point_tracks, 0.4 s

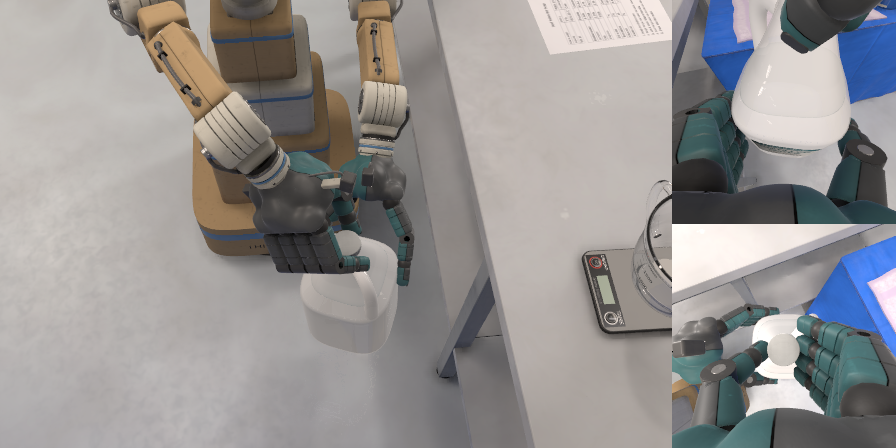R 8 30 975, 52 55 65, -32 83 -46, 35, tips 0 -33 182, 43 28 181, 14 28 181, -14 28 181, -43 28 181. L 45 60 1114, -12 99 11, -99 -14 10, 139, tips 0 91 180, 43 -74 188, 14 -74 188, -14 -73 188, -43 -73 188. Camera 1852, -1 -48 -88
0: (296.3, 197.2, 0.897)
1: (345.9, 227.9, 0.988)
2: (334.6, 258.7, 0.963)
3: (0.000, -0.033, 0.182)
4: (0.043, 0.028, 0.181)
5: (0.014, 0.028, 0.181)
6: (-0.014, 0.028, 0.181)
7: (-0.043, 0.028, 0.181)
10: (369.8, 189.0, 1.101)
11: (315.6, 251.4, 1.122)
12: (406.7, 264.4, 1.106)
13: (0.000, 0.091, 0.180)
14: (0.043, -0.074, 0.188)
15: (0.014, -0.074, 0.188)
16: (-0.014, -0.073, 0.188)
17: (-0.043, -0.073, 0.188)

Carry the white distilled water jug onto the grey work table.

0: (314.9, 156.8, 0.840)
1: (368.8, 188.8, 0.928)
2: (364.9, 212.6, 0.910)
3: (0.000, -0.009, 0.174)
4: (0.043, 0.015, 0.177)
5: (0.014, 0.015, 0.177)
6: (-0.014, 0.015, 0.177)
7: (-0.043, 0.015, 0.177)
10: (381.6, 151.7, 1.055)
11: (341.0, 226.2, 1.072)
12: (428.4, 222.8, 1.062)
13: (0.000, 0.060, 0.188)
14: (0.043, -0.060, 0.190)
15: (0.014, -0.060, 0.190)
16: (-0.014, -0.060, 0.190)
17: (-0.043, -0.060, 0.190)
